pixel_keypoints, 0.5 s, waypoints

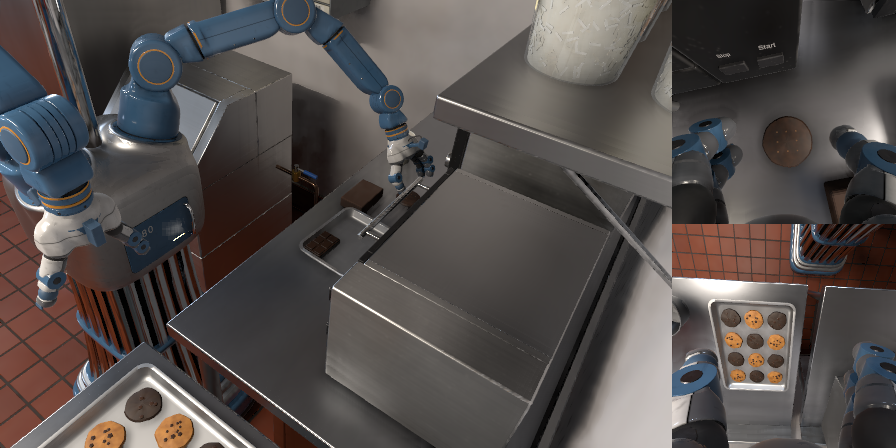R -348 59 719, -6 75 66, 58 -51 63, 115, tips 0 -72 116, 15 70 117, -15 70 117. L 206 -124 1347, 36 89 29, -70 46 -55, 82, tips 0 53 116, 15 -52 117, -16 -52 117. Camera 853, 6 -75 -66

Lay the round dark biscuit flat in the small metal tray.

R234462500 L560390524561464523585438525t500499500i500500500m500500500
